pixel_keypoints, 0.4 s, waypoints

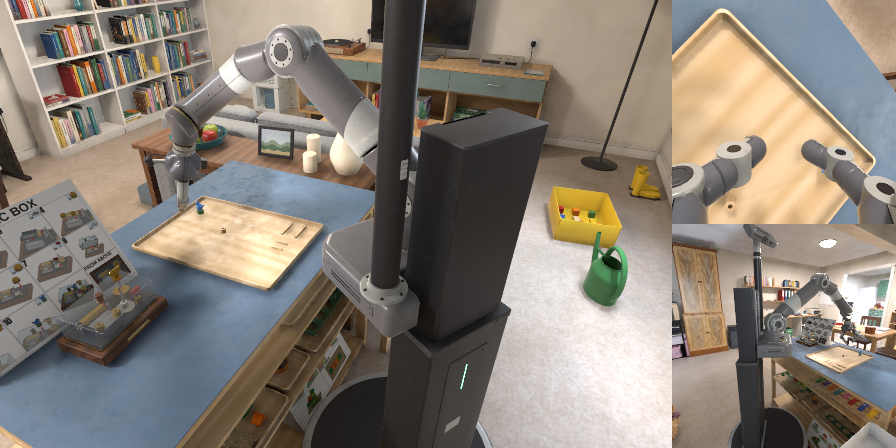R -473 -78 1332, -27 73 63, -27 -69 68, 31, tips 0 -28 176, 30 122 159, 0 26 178, -30 125 157. Base. Camera 1566, 0 -84 -54

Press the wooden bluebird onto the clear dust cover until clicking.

R354403588360460571361447580t500500500i500503497m500500500r500500500 B500500500
